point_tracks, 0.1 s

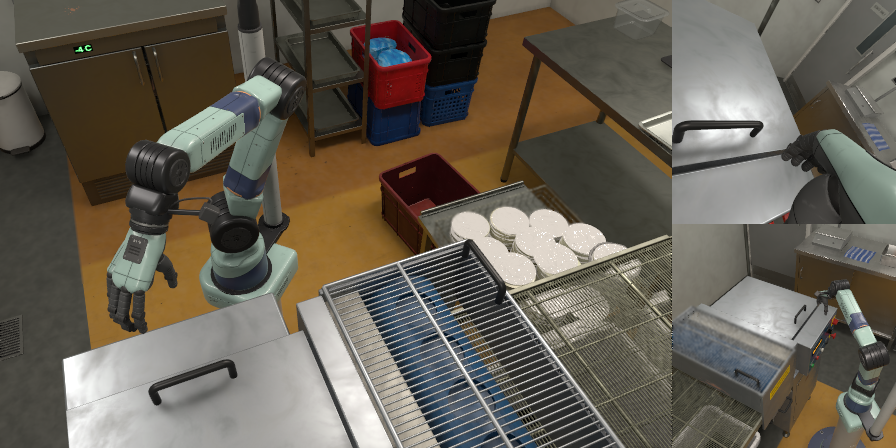R -303 134 969, 1 69 73, -38 67 -64, 83, tips 15 -2 124, 21 94 125, 4 97 125, -13 97 122, -28 97 106. Camera 2005, -1 -69 -73
0: (136.6, 256.8, 0.882)
1: (171.8, 280.2, 1.002)
2: (136.8, 326.7, 0.936)
3: (0.015, -0.002, 0.124)
4: (0.021, 0.094, 0.125)
5: (0.004, 0.097, 0.125)
6: (-0.013, 0.097, 0.122)
7: (-0.028, 0.097, 0.106)

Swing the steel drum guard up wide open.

0: (158.0, 250.2, 0.885)
1: (184.0, 280.1, 0.998)
2: (162.3, 317.1, 0.943)
3: (0.015, 0.011, 0.124)
4: (0.021, 0.082, 0.125)
5: (0.004, 0.085, 0.125)
6: (-0.013, 0.085, 0.122)
7: (-0.027, 0.086, 0.109)
